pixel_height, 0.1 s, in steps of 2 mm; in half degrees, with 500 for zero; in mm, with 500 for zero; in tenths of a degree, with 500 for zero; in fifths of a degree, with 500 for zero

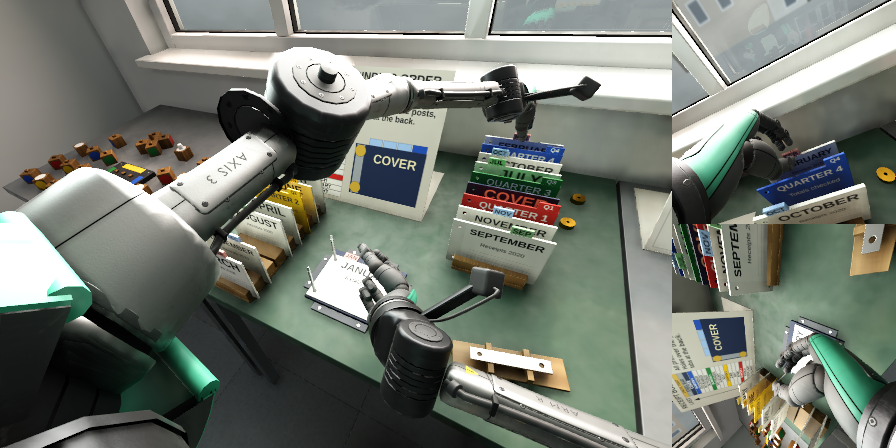R 9 377 311, -42 -1 91, 39 90 19, 20, tips 15 30 124, 24 64 125, 6 64 125, -10 40 66, -22 40 59. L 348 350 591, 37 91 21, -37 35 -86, 15, tips 15 -32 125, 24 -62 126, 6 -61 125, -10 -40 66, -22 -39 60. Base. Head 38 36. Camera 1241, -8 69 71, 99 12 0

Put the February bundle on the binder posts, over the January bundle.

R369254432500500500499t500500500m500501500r500500500l500500500 L522133439501499500501m500499500r500500500l501500499 B500500500
